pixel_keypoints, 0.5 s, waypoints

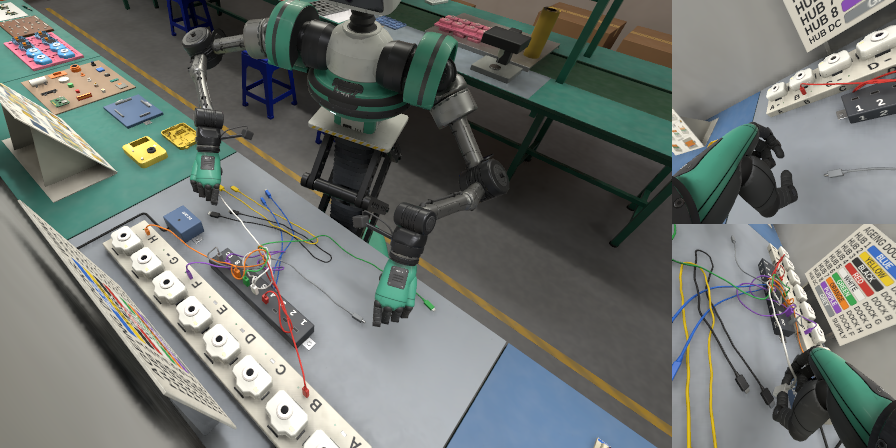R -343 -68 1024, -18 69 70, 14 72 -68, 2, tips 18 34 107, 19 57 109, 6 45 63, -10 43 56, -22 41 51. L 97 188 778, -5 67 74, 29 -70 65, 9, tips 18 -30 106, 18 -64 108, 6 -43 74, -10 -40 66, -22 -39 60. Base. Camera 796, 6 -67 -74

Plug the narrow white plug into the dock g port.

R344393502350446493352450501t503523486i505478484m500500500r500500500l500500500 L553583500545618503542639497t500500500i500500500m500500500r500500499l500500500
